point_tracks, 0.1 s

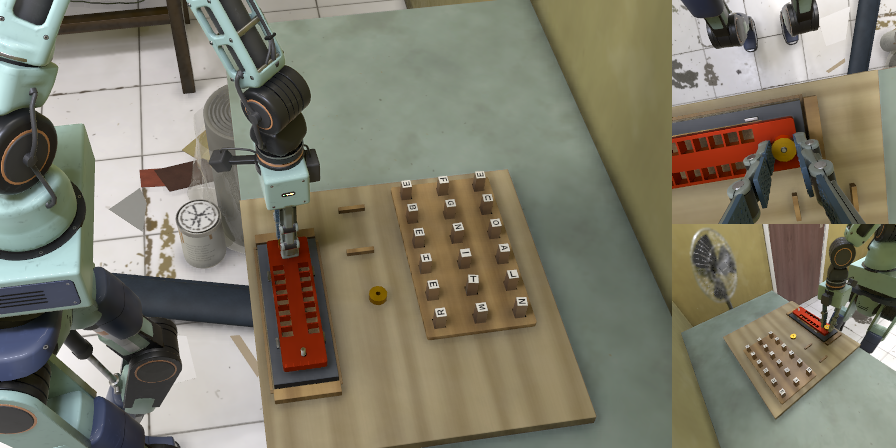R -73 19 1371, 1 62 78, -23 -76 61, 26. Base. Camera 1162, 0 -62 -78
0: (281.6, 182.8, 1.277)
1: (289.0, 247.8, 1.357)
2: (282.8, 224.1, 1.385)
base: (0.000, 0.000, 0.000)

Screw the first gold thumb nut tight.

0: (281.7, 182.9, 1.277)
1: (285.0, 252.4, 1.352)
2: (286.8, 219.9, 1.390)
